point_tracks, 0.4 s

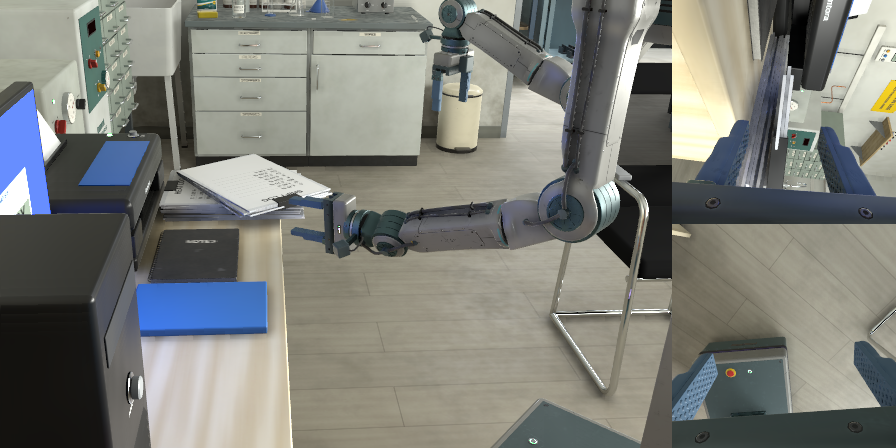R 276 -297 1798, -2 91 40, 64 -30 71, 110. L -76 -15 1463, -88 -16 45, -3 -92 -39, 55. Camera 630, 3 -91 -41
0: (453.5, 50.1, 1.750)
1: (434.5, 105.1, 1.752)
2: (463.2, 95.4, 1.844)
10: (350.6, 225.0, 1.409)
11: (295.3, 197.6, 1.449)
12: (297.4, 232.8, 1.478)

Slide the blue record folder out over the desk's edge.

0: (453.6, 50.0, 1.749)
1: (434.5, 105.1, 1.752)
2: (463.2, 95.4, 1.844)
10: (346.3, 215.4, 1.358)
11: (279.3, 203.5, 1.370)
12: (287.7, 239.7, 1.400)
